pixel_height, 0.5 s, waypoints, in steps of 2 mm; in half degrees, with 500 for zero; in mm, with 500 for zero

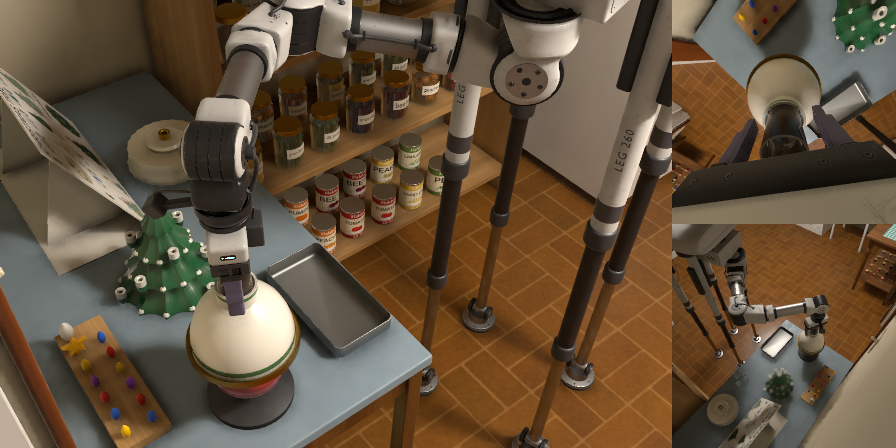R -136 764 670, 0 100 0, -14 0 99, 77. Camera 1774, 0 70 71, 100 0 0

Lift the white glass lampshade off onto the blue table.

R234283503500500500474
